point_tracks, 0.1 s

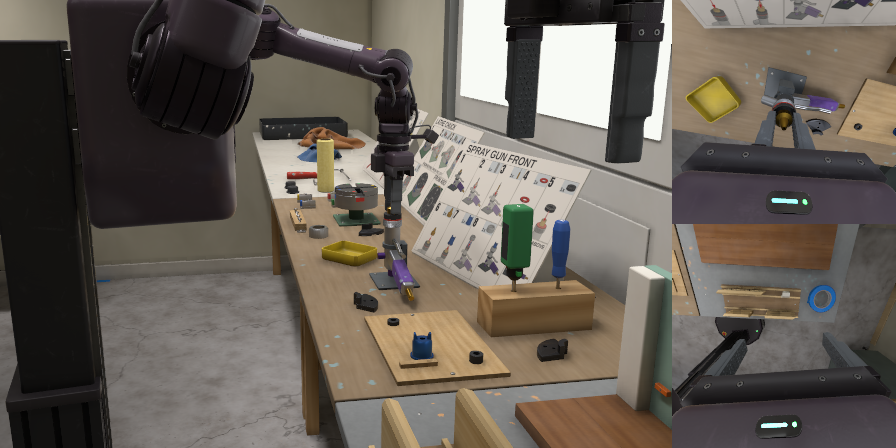R 163 -65 489, 0 97 26, 29 24 -93, 110. L 120 -37 1456, 1 97 25, 29 24 -93, 23. Base. Camera 505, -1 -97 -26
0: (580.5, -50.4, 0.458)
1: (516.9, 120.9, 0.549)
2: (628.6, 143.6, 0.429)
10: (392.7, 148.9, 1.426)
11: (395.7, 207.8, 1.436)
12: (388.2, 203.4, 1.476)
base: (0.000, 0.000, 0.000)

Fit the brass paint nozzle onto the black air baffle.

0: (580.5, -50.3, 0.458)
1: (517.0, 121.0, 0.549)
2: (628.7, 143.7, 0.429)
10: (392.7, 149.8, 1.427)
11: (397.1, 209.4, 1.430)
12: (387.0, 203.5, 1.484)
